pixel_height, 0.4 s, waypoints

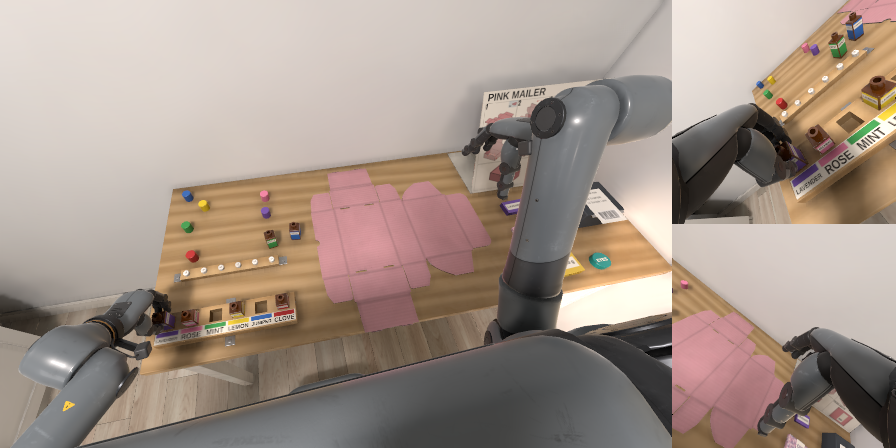R 291 391 387, 0 100 0, -21 0 98, 96, tips 17 -13 122, 29 106 123, 6 107 125, -18 107 121. L -395 642 174, -1 100 1, 12 1 -99, 23, tips 17 -26 124, 25 -67 125, 6 -65 125, -13 -42 56. Base. Camera 712, 0 83 56, 100 0 0

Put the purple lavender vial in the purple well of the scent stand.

R486168320 L162318060499499498486t502485496i500506498m500509497r500500500 B500500501
